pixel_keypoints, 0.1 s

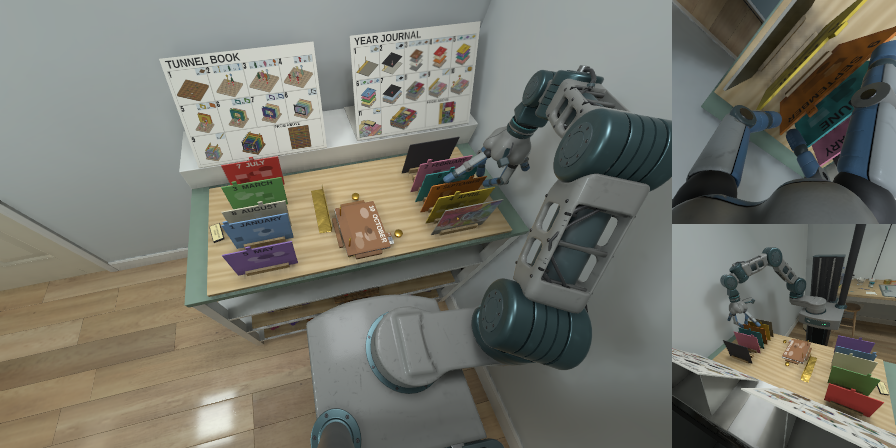R 429 -137 783, -5 54 84, -22 -83 51, 16, tips 0 -18 158, 124 0 138, 0 18 158, -124 0 138. Base. Head -10 58. Camera 737, 0 -53 -85

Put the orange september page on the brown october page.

R671380500649433504645423497t500505500i500500500m500494500r501500501
